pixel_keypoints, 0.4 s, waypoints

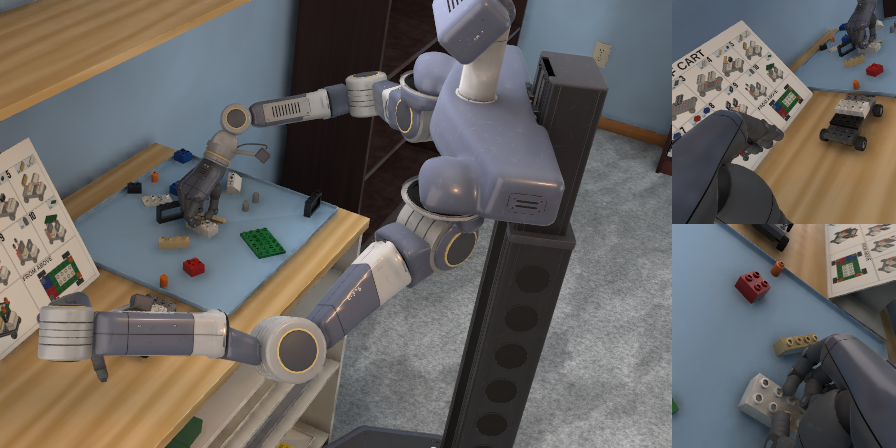R -291 -1 1965, -12 85 51, -55 37 -75, 8, tips 17 30 107, 18 62 108, 7 44 69, -10 40 61, -21 40 55. L -371 181 1380, 2 62 78, 42 70 -57, 96, tips 15 12 123, 21 -106 124, 4 -106 125, -13 -107 122, -28 -104 102. Base. Camera 1098, 11 -84 -53

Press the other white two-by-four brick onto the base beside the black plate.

R368422498368492497362498500t501508497i502491496m500500496r500501496l500501497 L237610500 B500500500
